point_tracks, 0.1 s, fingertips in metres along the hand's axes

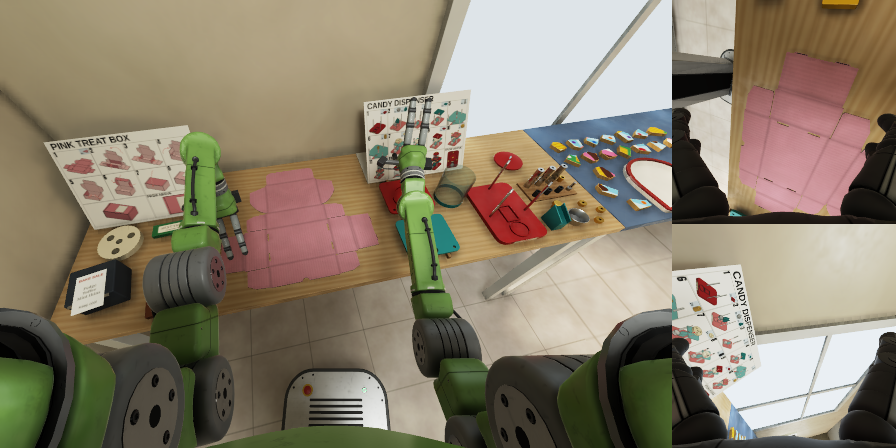R 207 -270 718, 6 -91 40, 1 -40 -92, 126, tips 18 -101 127, 18 102 129, -18 102 129, -18 -101 130. L -294 30 736, 6 76 65, -40 -58 71, 126, tips 18 100 127, 18 -101 130, -18 -101 130, -18 101 130. Base. Head 0 55. Camera 1606, 0 -57 -82
0: (410.3, 162.3, 0.670)
1: (401.3, 145.3, 0.785)
2: (415.8, 106.5, 0.651)
3 thumb: (0.018, -0.101, 0.127)
4 index: (0.018, 0.102, 0.129)
5 middle: (-0.018, 0.102, 0.129)
6 ring: (-0.018, -0.101, 0.130)
10: (219.5, 199.3, 0.659)
11: (231.3, 219.0, 0.789)
12: (236.9, 249.5, 0.684)
13 thumb: (0.018, 0.100, 0.127)
14 index: (0.018, -0.101, 0.130)
15 middle: (-0.018, -0.101, 0.130)
16 ring: (-0.018, 0.101, 0.130)
base: (0.000, 0.000, 0.000)
head: (0.001, 0.959)

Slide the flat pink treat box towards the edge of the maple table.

0: (390.9, 158.5, 0.678)
1: (379.0, 143.3, 0.795)
2: (375.3, 106.5, 0.664)
3 thumb: (0.018, -0.102, 0.127)
4 index: (0.018, 0.103, 0.129)
5 middle: (-0.018, 0.103, 0.129)
6 ring: (-0.018, -0.103, 0.129)
10: (219.5, 199.3, 0.659)
11: (231.3, 219.0, 0.788)
12: (236.9, 249.5, 0.684)
13 thumb: (0.018, 0.101, 0.127)
14 index: (0.018, -0.102, 0.129)
15 middle: (-0.018, -0.102, 0.129)
16 ring: (-0.018, 0.102, 0.129)
